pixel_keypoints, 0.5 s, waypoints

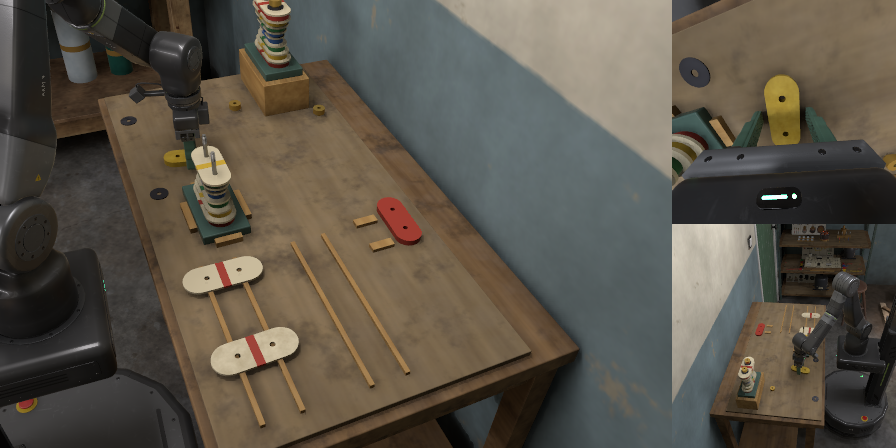R -303 -148 1340, -4 74 67, -20 -66 72, 62. Camera 823, 4 -74 -67

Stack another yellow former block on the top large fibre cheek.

R349319499356404508355383491
